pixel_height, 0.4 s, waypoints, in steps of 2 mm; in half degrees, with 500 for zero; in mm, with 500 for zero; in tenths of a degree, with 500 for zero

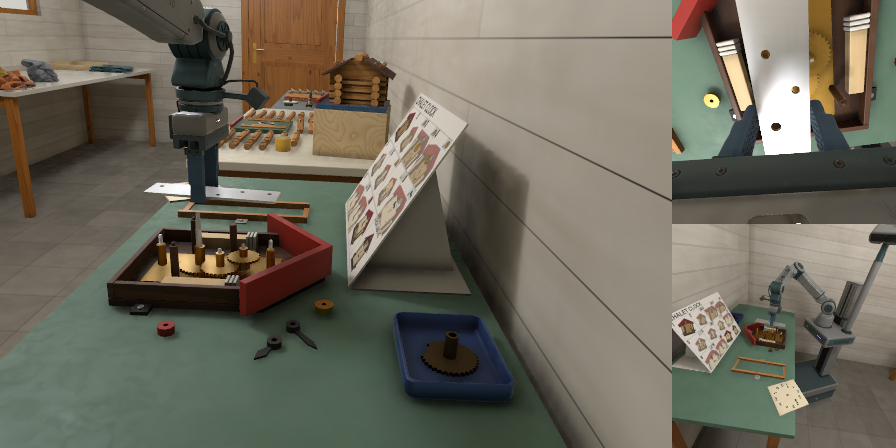R -192 227 748, 0 100 1, -10 1 -100, 50. Base. Camera 1186, 2 35 94, 100 -5 0

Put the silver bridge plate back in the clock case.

R203200474500491500490 B500500500
